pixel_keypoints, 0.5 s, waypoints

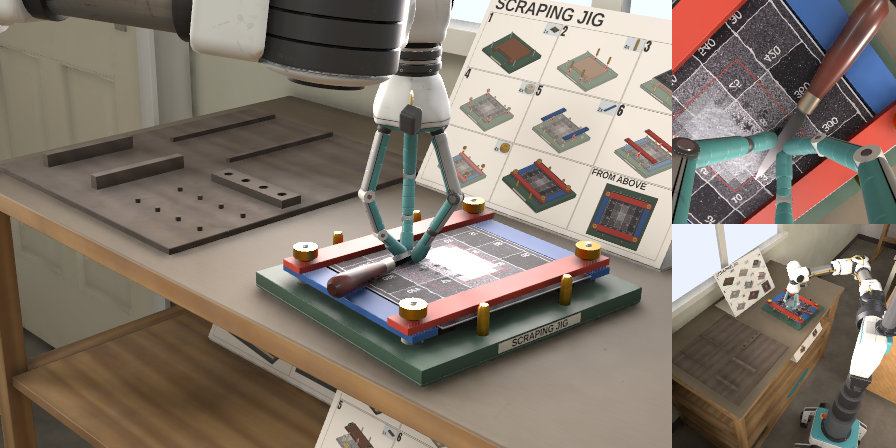R 79 29 1205, -1 94 33, -82 -20 53, 5, tips 0 -13 199, 2 4 198, -7 4 198. Base. Camera 508, 0 -93 -36

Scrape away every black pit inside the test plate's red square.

R601400476601560478588551479t500507498i495494498m505498499 B500500501
